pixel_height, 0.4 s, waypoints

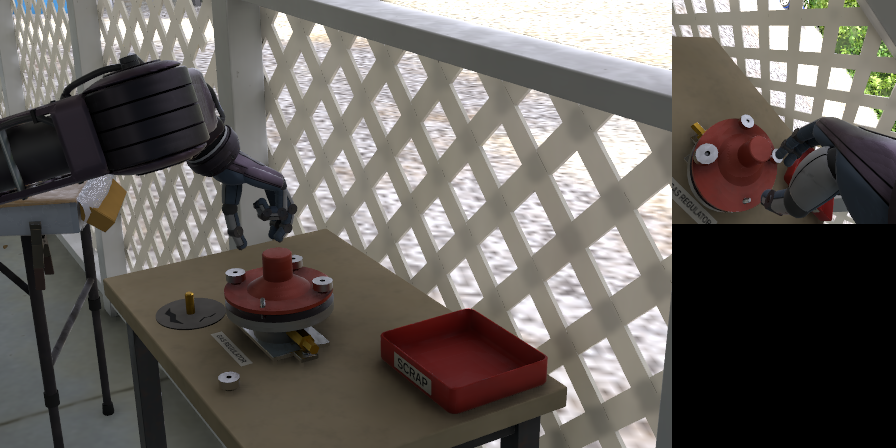R -107 457 1140, 5 99 -9, 83 1 56, 35, tips 12 16 104, 20 63 106, 5 63 105, -8 33 56, -18 33 50. Base. Camera 613, -1 36 93, 100 3 0

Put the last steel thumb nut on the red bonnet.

R231300104505489504501t500500500i500500500m500500500r500500500l500500500 B500500500
